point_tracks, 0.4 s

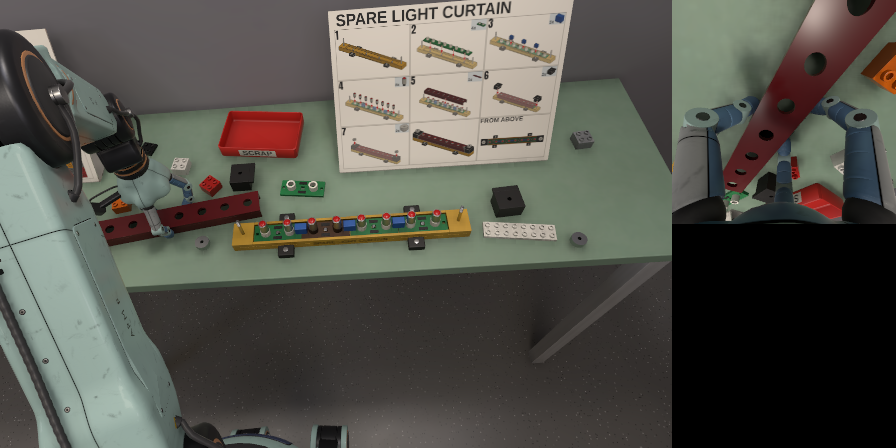R -330 -17 868, 8 53 85, -19 -82 53, 60, tips 0 -39 146, 32 20 146, -32 19 146. Base. Camera 722, -7 -52 -85
0: (139.7, 176.9, 0.767)
1: (167.2, 231.5, 0.847)
2: (167.6, 198.3, 0.890)
3: (0.000, -0.039, 0.146)
4: (0.032, 0.020, 0.146)
5: (-0.032, 0.019, 0.146)
base: (0.000, 0.000, 0.000)

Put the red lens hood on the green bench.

0: (139.6, 176.7, 0.766)
1: (167.1, 236.8, 0.840)
2: (167.6, 193.4, 0.896)
3: (0.000, -0.052, 0.147)
4: (0.044, 0.026, 0.146)
5: (-0.044, 0.026, 0.147)
